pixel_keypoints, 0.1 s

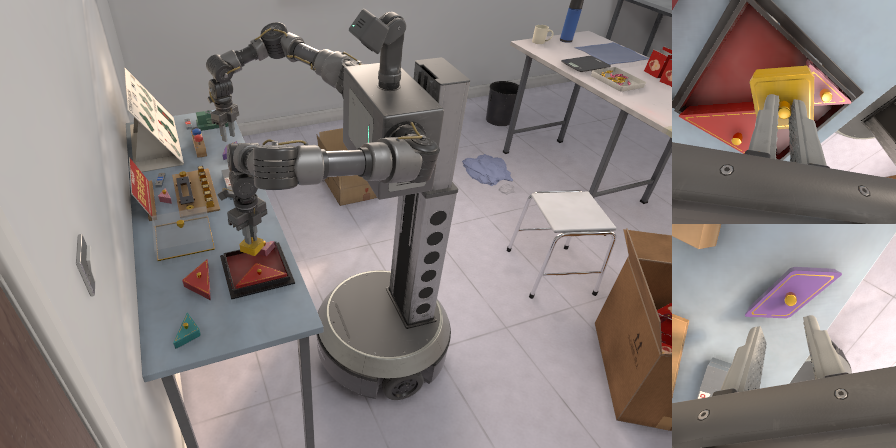R -433 -355 2027, 0 78 63, 52 -54 66, 36. L -259 43 1529, -1 78 63, 68 -46 57, 12. Base. Camera 1096, 0 -78 -63

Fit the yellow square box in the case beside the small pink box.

R388328509387372509397364508 L410473500418517497411522502 B500500500
